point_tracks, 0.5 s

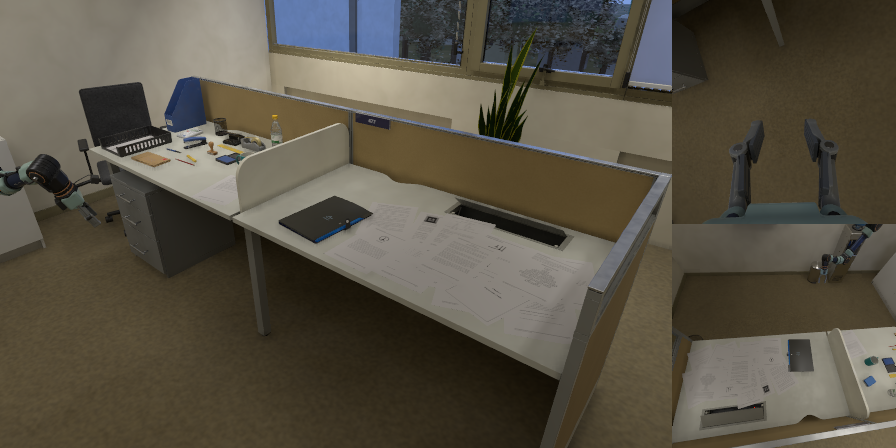R -827 -20 1583, 27 63 73, 55 52 -65, 51. Base. Camera 1703, -2 -87 -49
0: (68.2, 193.4, 1.496)
1: (90.4, 211.9, 1.606)
2: (94.8, 222.5, 1.560)
base: (0.000, 0.000, 0.000)

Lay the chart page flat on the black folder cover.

0: (62.4, 195.1, 1.421)
1: (94.9, 208.0, 1.529)
2: (100.2, 213.9, 1.499)
